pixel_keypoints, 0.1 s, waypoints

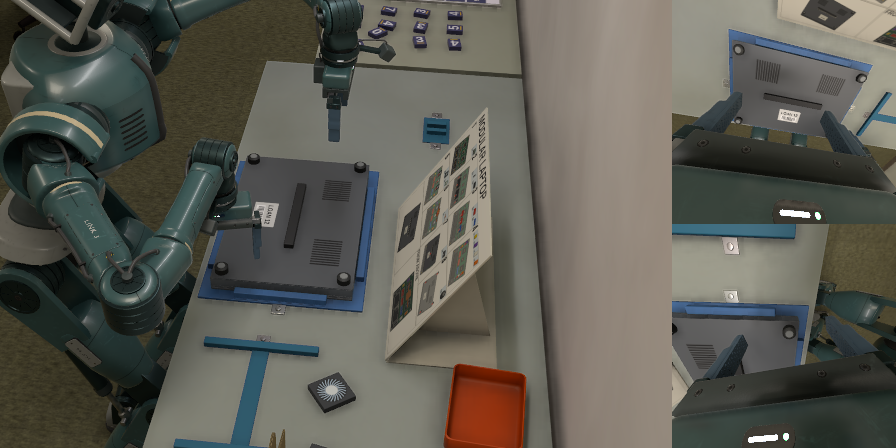R -201 53 1681, -2 77 64, -99 9 -13, 110. L 4 -199 1766, -2 77 64, -12 63 -76, 110. Base. Camera 1220, 2 -77 -64

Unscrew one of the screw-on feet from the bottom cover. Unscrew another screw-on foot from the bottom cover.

R382464500412545494361542505 L500256504494360513503321495 B499500500
